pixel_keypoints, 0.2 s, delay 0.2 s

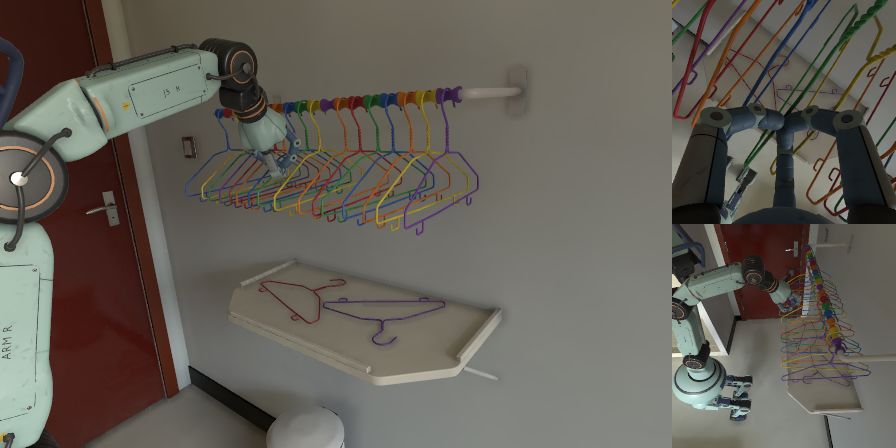R -112 -118 861, 26 56 79, 88 20 -43, 0, tips 0 -9 132, 5 6 133, -6 5 132. Base. Camera 490, -7 -96 -27

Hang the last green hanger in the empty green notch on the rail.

R424352499438414505455418494t500488501i514504500m490504500 B500500500
